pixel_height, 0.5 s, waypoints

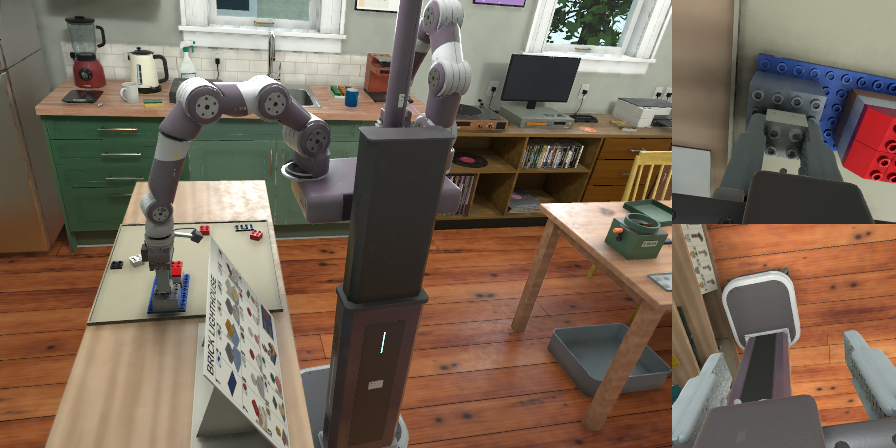R 237 563 1557, 0 100 0, 96 0 28, 94. L -381 788 1007, 0 100 0, -19 0 98, 30. Base. Camera 866, 4 50 87, 100 -8 0

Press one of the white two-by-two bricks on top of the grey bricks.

R391144303500500500500 L164284073500500500470 B500500500
